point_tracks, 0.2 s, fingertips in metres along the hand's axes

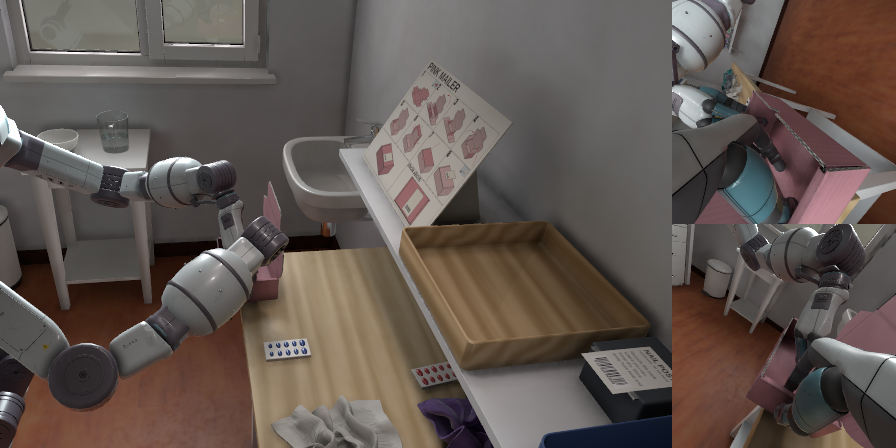R -226 168 1482, -8 85 51, -26 -51 82, 0, tips 22 51 152, 22 87 155, 9 54 86. L -230 102 1620, 46 67 59, -9 -62 78, 24, tips 21 -28 153, 22 -91 155, 9 -54 93. Base. Camera 1746, 8 -85 -51
0: (246.2, 249.7, 1.420)
1: (246.6, 291.3, 1.474)
2: (245.6, 286.5, 1.490)
3 thumb: (0.022, 0.051, 0.152)
4 index: (0.022, 0.087, 0.155)
5 middle: (0.009, 0.054, 0.086)
10: (227.9, 231.1, 1.550)
11: (252.5, 254.3, 1.637)
12: (252.2, 264.9, 1.603)
13 thumb: (0.021, -0.028, 0.153)
14 index: (0.022, -0.091, 0.155)
15 middle: (0.009, -0.054, 0.093)
base: (0.000, 0.000, 0.000)

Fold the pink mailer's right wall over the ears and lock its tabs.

0: (247.6, 251.6, 1.414)
1: (247.4, 291.3, 1.475)
2: (246.4, 286.1, 1.490)
3 thumb: (0.024, 0.069, 0.146)
4 index: (0.024, 0.069, 0.151)
5 middle: (0.009, 0.054, 0.084)
10: (229.2, 235.4, 1.557)
11: (253.1, 257.5, 1.647)
12: (252.8, 268.9, 1.612)
14 index: (0.024, -0.094, 0.156)
15 middle: (0.009, -0.054, 0.092)
